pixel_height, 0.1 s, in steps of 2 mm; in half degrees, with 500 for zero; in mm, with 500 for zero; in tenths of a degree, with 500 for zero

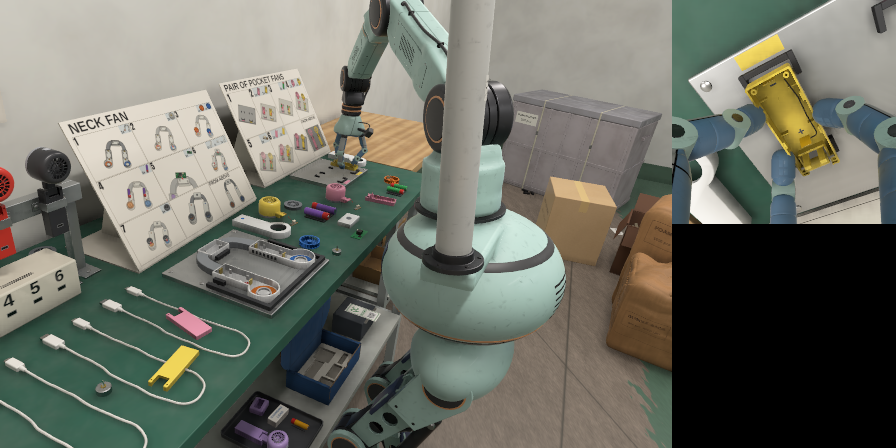R 72 480 1436, -1 100 -3, -99 -1 -13, 36, tips 0 -23 146, 26 15 147, -22 12 146. Base. Camera 1315, 4 44 90, 100 -8 0

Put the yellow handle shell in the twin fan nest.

R345163415498503499485t501503499i488492496m504502499 B500500500
